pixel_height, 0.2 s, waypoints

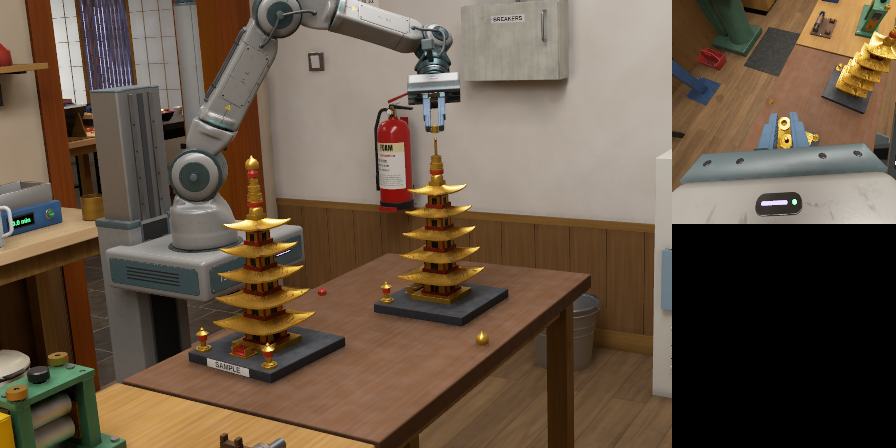R 190 231 1893, -8 71 -70, -99 0 12, 16. Base. Camera 631, -1 22 98, 100 6 0

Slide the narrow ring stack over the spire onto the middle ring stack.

R435127391500500501484 B500500500
